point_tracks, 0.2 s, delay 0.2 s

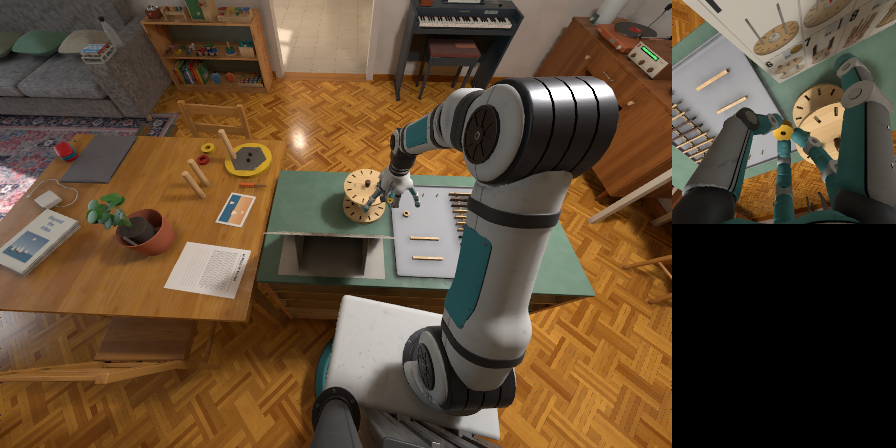R 187 -83 856, 1 52 85, -11 -85 52, 19, tips 0 -17 146, 89 -29 145, 10 14 146, -11 15 147, -90 -29 145. Base. Camera 935, 0 -51 -86
0: (395.8, 175.4, 0.754)
1: (390.1, 203.7, 0.846)
2: (387.6, 194.7, 0.866)
3: (0.000, -0.017, 0.146)
4: (0.089, -0.029, 0.145)
5: (0.010, 0.014, 0.146)
6: (-0.011, 0.015, 0.147)
7: (-0.090, -0.029, 0.145)
base: (0.000, 0.000, 0.000)

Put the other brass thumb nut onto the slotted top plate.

0: (369.6, 153.9, 0.805)
1: (367.6, 180.7, 0.902)
2: (363.9, 176.3, 0.913)
3: (0.000, -0.003, 0.138)
5: (0.002, 0.004, 0.139)
6: (-0.002, 0.003, 0.139)
